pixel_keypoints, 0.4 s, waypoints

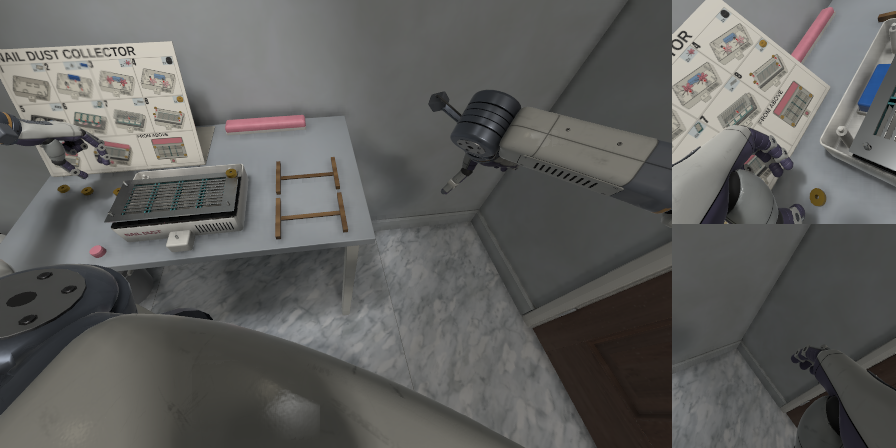R 298 -104 578, 1 51 86, 84 -47 27, 96, tips 15 -29 113, 21 122 114, 4 122 115, -12 123 111, -29 119 90. L -581 -138 616, 0 59 81, -39 75 -54, 38, tips 15 -20 125, 23 -73 126, 6 -73 125, -10 -40 66, -21 -39 60. Base. Head 23 54. Camera 520, 0 -58 -81

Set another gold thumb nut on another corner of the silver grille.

R659364500t500500500i500500500m500500499r500501500l500500500 L246394627271461608292437609t500501500i500501500m500500501r500500500l500500500 B500500500
